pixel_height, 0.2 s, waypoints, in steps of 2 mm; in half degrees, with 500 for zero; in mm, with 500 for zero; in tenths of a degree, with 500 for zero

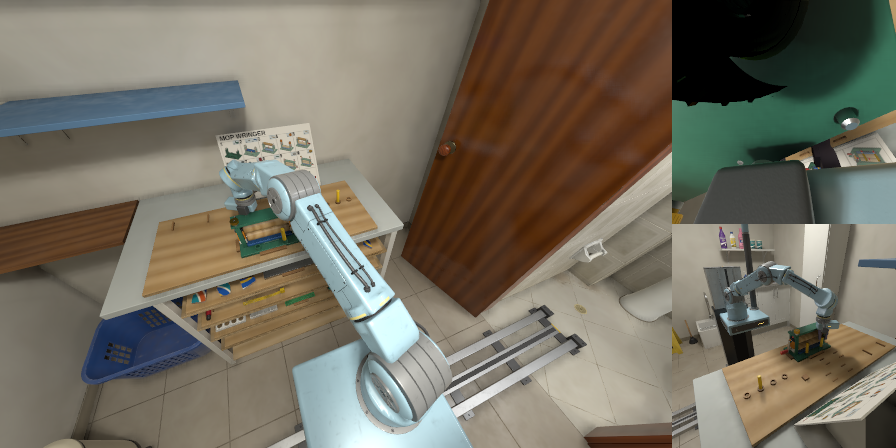R -318 599 612, 0 100 0, -99 0 15, 21. Base. Camera 1544, 0 72 70, 100 0 0

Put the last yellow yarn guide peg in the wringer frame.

R249210493499500499501 B500500500
